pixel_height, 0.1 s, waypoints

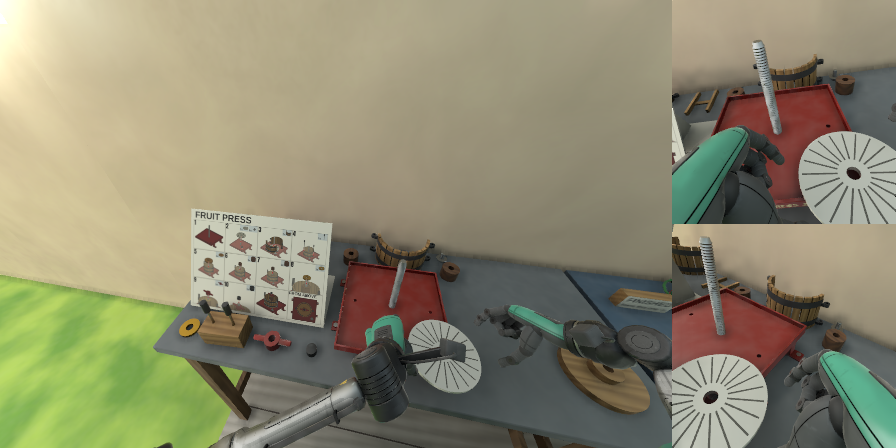R 346 504 244, -46 89 -4, -8 0 100, 49, tips 15 3 124, 15 91 125, 6 43 74, -10 40 66, -21 39 60. L 152 499 224, 47 88 4, 9 0 -100, 44, tips 15 -6 125, 15 -87 125, 6 -43 74, -10 -40 66, -22 -39 60. Base. Camera 624, 0 60 80, 100 0 0

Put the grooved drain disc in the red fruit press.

R487341108500500500494t500505500i500495500m500500500l500500500 L406349113500500500499t500499500i500500500m500500500r500500500l500500500 B500500500
